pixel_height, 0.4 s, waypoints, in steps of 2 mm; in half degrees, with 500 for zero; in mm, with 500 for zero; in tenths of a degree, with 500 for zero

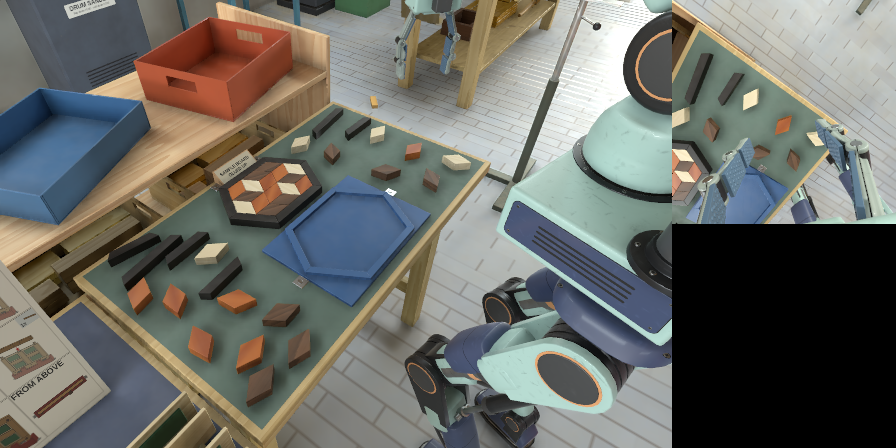R 188 431 903, 0 100 -1, 97 0 24, 89. Base. Camera 1343, 0 71 70, 100 0 0

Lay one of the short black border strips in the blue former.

R378094412500568500445
